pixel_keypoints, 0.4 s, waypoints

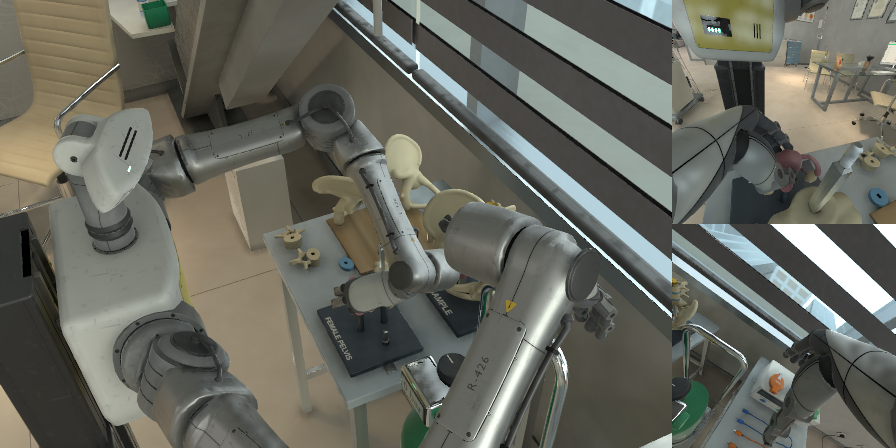R 262 137 832, 6 77 64, 93 -28 25, 104, tips 9 -10 133, 25 112 135, 7 113 135, -11 113 131. L 36 144 1372, -17 22 96, 93 -28 23, 23, tips 15 -30 134, 26 -69 136, 7 -69 135, -11 -46 60. Base. Camera 1117, -7 -77 -64

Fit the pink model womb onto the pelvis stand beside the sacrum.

R721557500 L528592501527598501506608500t500502500i500498500m500498500r500501501 B500500500
